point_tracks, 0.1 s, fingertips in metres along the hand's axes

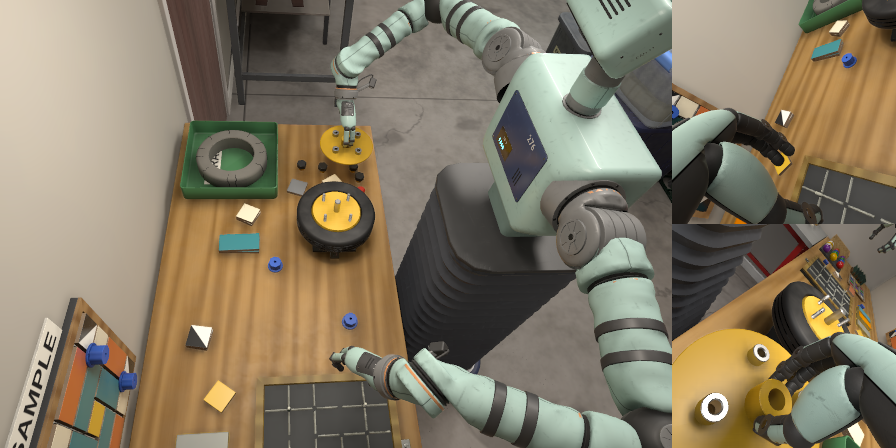R 31 -246 1269, -9 55 83, 3 83 -55, 25, tips 13 20 104, 21 58 105, 5 58 105. L 38 266 787, -8 56 82, 86 46 -23, 47, tips 13 -9 105, 20 -69 106, 6 -69 105. Base. Camera 1898, 9 -56 -83
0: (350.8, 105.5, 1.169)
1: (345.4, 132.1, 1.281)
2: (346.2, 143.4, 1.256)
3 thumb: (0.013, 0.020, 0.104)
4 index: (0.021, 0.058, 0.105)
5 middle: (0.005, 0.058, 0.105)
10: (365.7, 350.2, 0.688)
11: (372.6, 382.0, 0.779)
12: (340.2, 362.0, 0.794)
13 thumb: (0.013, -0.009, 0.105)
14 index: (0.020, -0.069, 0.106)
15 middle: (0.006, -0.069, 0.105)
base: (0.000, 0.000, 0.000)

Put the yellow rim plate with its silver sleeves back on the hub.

0: (349.7, 110.2, 1.131)
1: (344.4, 139.2, 1.239)
2: (345.0, 147.1, 1.222)
3 thumb: (0.015, 0.041, 0.098)
4 index: (0.019, 0.047, 0.102)
5 middle: (0.005, 0.049, 0.102)
10: (365.8, 350.3, 0.688)
11: (372.7, 382.1, 0.779)
12: (340.2, 362.0, 0.794)
13 thumb: (0.013, -0.010, 0.105)
14 index: (0.020, -0.068, 0.106)
15 middle: (0.005, -0.068, 0.105)
